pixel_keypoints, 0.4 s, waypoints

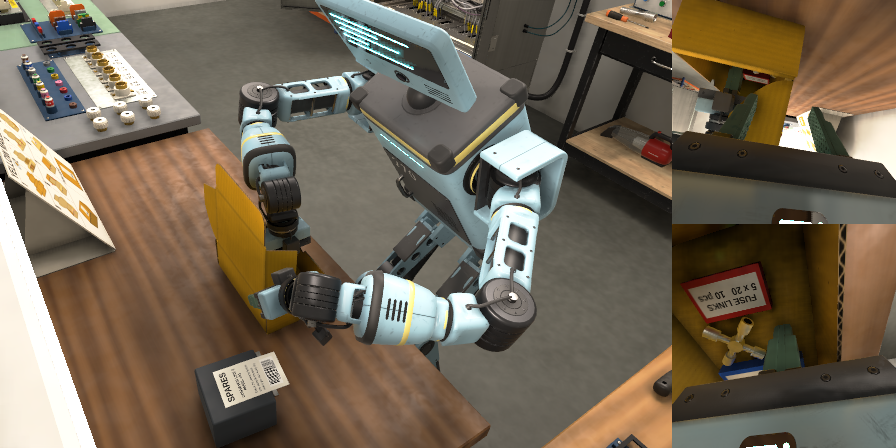R -116 108 1238, -1 81 59, 84 -32 45, 0. L -123 131 1033, -45 8 89, -84 31 -45, 65. Base. Camera 1688, 5 -77 -63

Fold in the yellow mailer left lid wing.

R446511505445576505453572505 L447587527415588535432578514 B500500500
